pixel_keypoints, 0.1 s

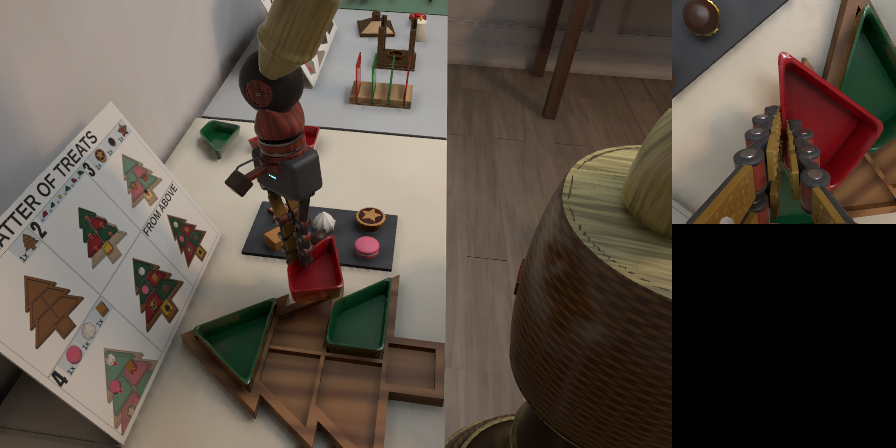R -53 45 871, 10 81 57, 71 35 -62, 4. Camera 1481, 1 -76 -65

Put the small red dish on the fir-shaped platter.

R450475473457571472463580472
